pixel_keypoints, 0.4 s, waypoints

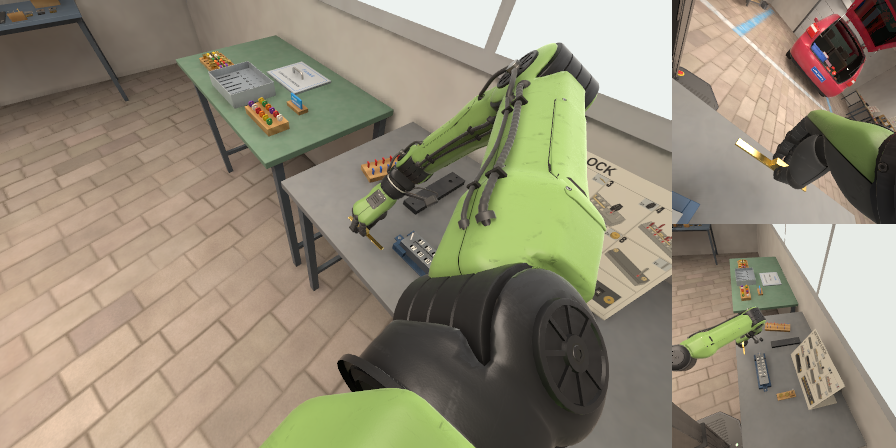R 78 14 768, -11 47 88, -85 41 -33, 5, tips 15 35 124, 25 54 126, 7 56 125, -10 43 56. Base. Head -46 52. Camera 694, 0 -62 -78

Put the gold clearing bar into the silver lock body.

R538461469531495473526500476t503517494i497491497m499493496r500500500 B500500500
